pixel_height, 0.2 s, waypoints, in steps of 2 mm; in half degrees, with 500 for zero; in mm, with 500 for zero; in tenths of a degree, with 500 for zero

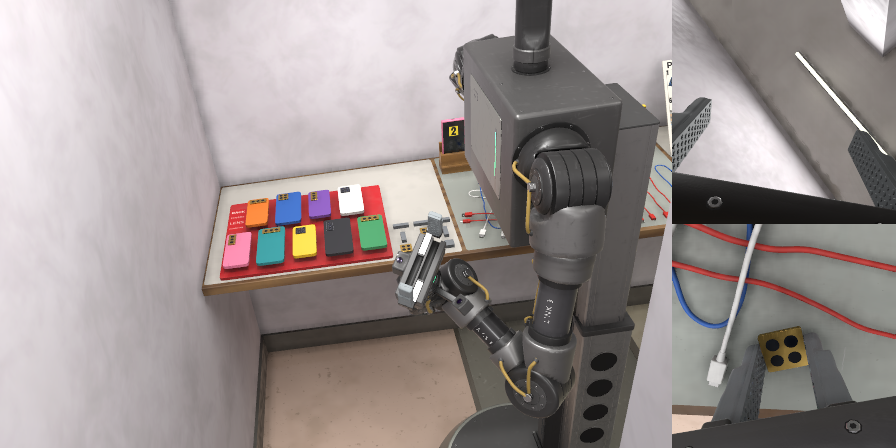R 387 1119 1489, 0 100 0, 94 0 33, 33. L 51 601 758, -2 -83 -55, 47 -50 73, 110. Base. Camera 1972, -7 57 82, 99 13 0

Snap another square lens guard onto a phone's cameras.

R519225426500500500467 L420252686 B500500500
